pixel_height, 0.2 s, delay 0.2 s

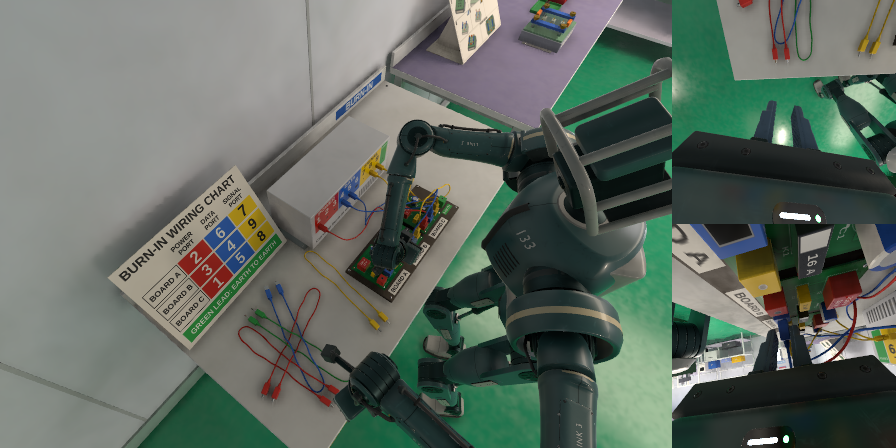R 231 985 622, 47 62 63, -80 0 60, 18. L 53 827 154, -5 100 6, 79 1 61, 22. Base. Camera 1055, 1 82 57, 100 -1 0

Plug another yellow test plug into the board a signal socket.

R409238075499501501510 L358395228
